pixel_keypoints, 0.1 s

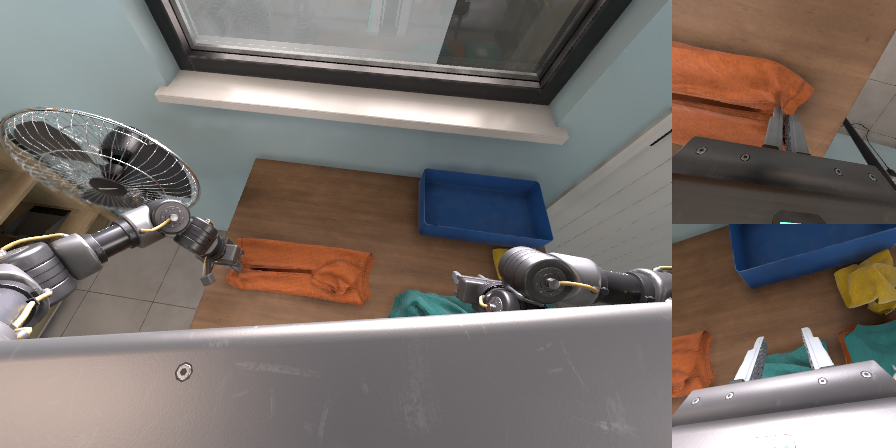R 326 133 666, 10 -11 99, 99 14 -8, 49. L -303 130 824, 14 49 86, -98 -7 20, 6. Base. Camera 800, 0 -48 -88

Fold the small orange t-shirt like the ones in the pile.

R653606500 L380539503395563504406564502 B500500500
